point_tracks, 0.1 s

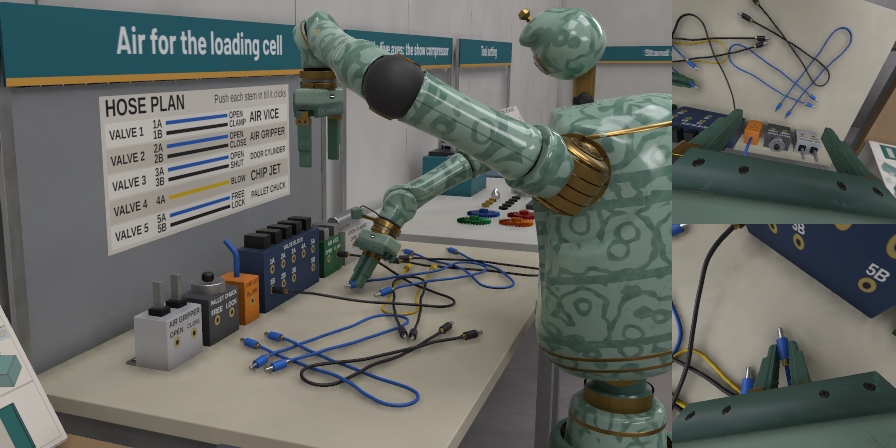R 50 132 1894, -48 86 -15, -54 -16 83, 14. L -29 -121 1466, 0 98 20, -40 18 -90, 110. Base. Camera 532, 0 -98 -20
0: (381.2, 235.2, 1.911)
1: (360.8, 281.8, 1.879)
2: (352.6, 278.6, 1.908)
10: (318.4, 87.7, 1.442)
11: (303.4, 159.7, 1.407)
12: (333.5, 151.8, 1.524)
base: (0.000, 0.000, 0.000)

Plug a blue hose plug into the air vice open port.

0: (381.4, 217.4, 1.913)
1: (358.4, 262.9, 1.888)
2: (352.8, 260.5, 1.912)
10: (318.8, 87.4, 1.442)
11: (303.8, 159.5, 1.407)
12: (333.8, 151.5, 1.524)
